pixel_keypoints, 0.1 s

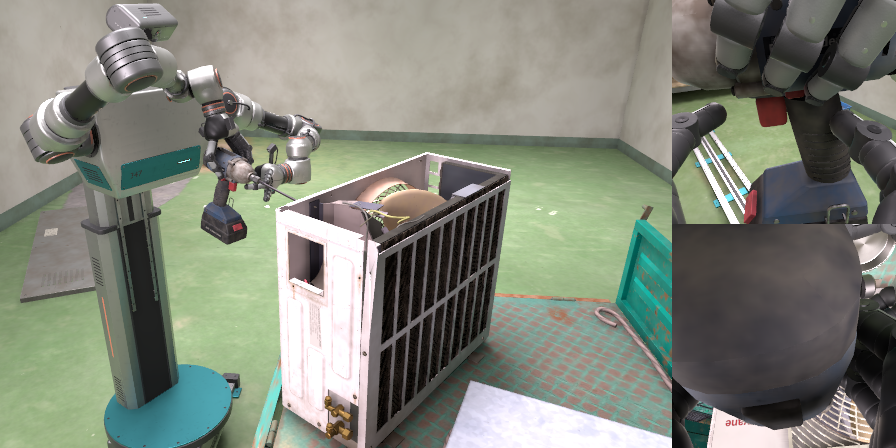R -276 -146 1433, 26 94 20, 63 -33 70, 57, tips 0 -43 145, 23 26 146, 0 32 147, -23 32 147. L -266 -113 1466, -65 21 -73, -76 -26 60, 67, tips 0 40 145, 23 -102 130, 0 -45 146, -23 -102 130. Base. Camera 1583, 1 -92 -39

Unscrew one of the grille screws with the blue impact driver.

R383349500388419504406409496t500537490i500488496m500483496r500483495 L433427499388431502413443494t500517499i500499499m500500500r500500500
